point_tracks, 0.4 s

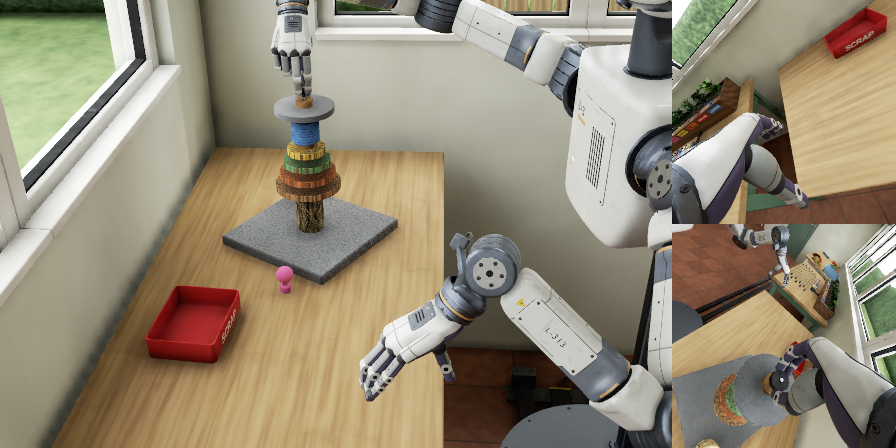R -66 -278 1644, 3 86 51, 0 51 -86, 26, tips 15 26 124, 25 66 125, 6 67 125, -10 43 56, -22 42 51. L 105 221 1176, 3 86 51, 99 -8 7, 96, tips 15 12 123, 21 -106 124, 4 -106 125, -13 -107 122, -28 -104 102. Base. Camera 958, -3 -86 -51
0: (298.6, 25.3, 1.583)
1: (302.4, 80.0, 1.664)
2: (301.5, 88.3, 1.624)
3: (0.015, 0.026, 0.124)
4: (0.025, 0.066, 0.125)
5: (0.006, 0.067, 0.125)
6: (-0.010, 0.043, 0.056)
7: (-0.022, 0.042, 0.051)
10: (409.5, 310.1, 1.115)
11: (448.2, 373.7, 1.180)
12: (368.2, 380.9, 1.172)
13: (0.015, 0.012, 0.123)
14: (0.021, -0.106, 0.124)
15: (0.004, -0.106, 0.125)
16: (-0.013, -0.107, 0.122)
17: (-0.028, -0.104, 0.102)
base: (0.000, 0.000, 0.000)

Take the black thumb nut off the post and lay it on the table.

0: (298.4, 11.6, 1.570)
1: (302.2, 68.7, 1.644)
2: (301.6, 74.2, 1.618)
3: (0.016, 0.033, 0.123)
4: (0.024, 0.062, 0.124)
5: (0.006, 0.062, 0.124)
6: (-0.011, 0.043, 0.056)
7: (-0.021, 0.042, 0.050)
10: (409.7, 310.0, 1.115)
11: (448.3, 373.7, 1.180)
12: (368.3, 380.8, 1.172)
